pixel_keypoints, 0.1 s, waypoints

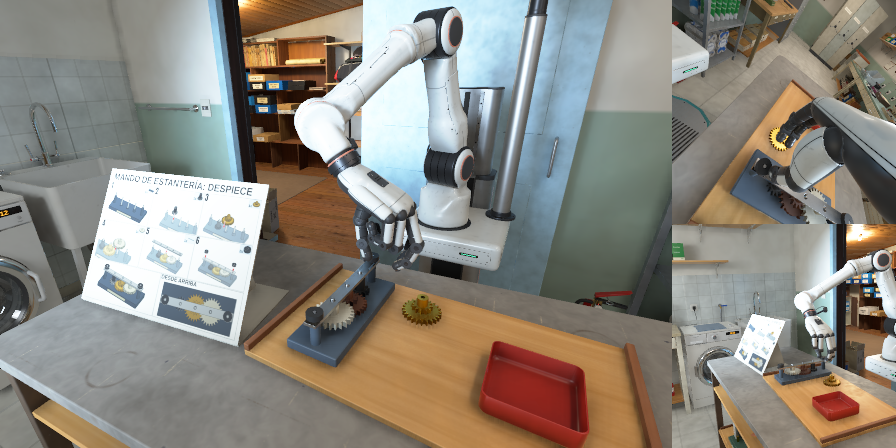R 100 65 707, 1 92 39, 89 17 -43, 46, tips 20 30 177, 34 98 178, 9 98 178, -14 57 94, -31 55 84. Base. Camera 1306, -2 -92 -38

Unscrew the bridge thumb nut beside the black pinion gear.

R561462514544540510572548514t502507500i500500500m500500499r500500500l500500500 B501501500
